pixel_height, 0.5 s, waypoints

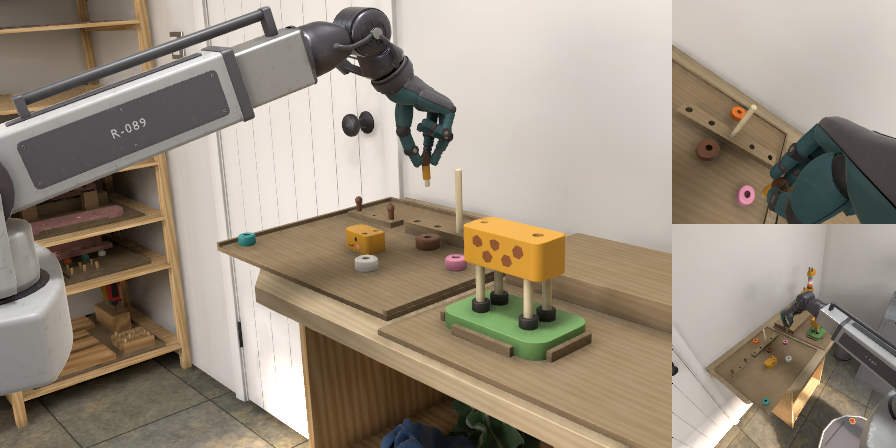R 123 248 1217, 0 100 1, 87 -1 49, 8, tips 15 35 122, 24 58 122, 5 59 123, -8 29 64, -17 30 57. Base. Camera 447, -2 27 96, 100 6 0

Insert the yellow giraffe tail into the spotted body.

R464163219499515500492t500514495i499496499m500492496r500500499l501500501 B500500500
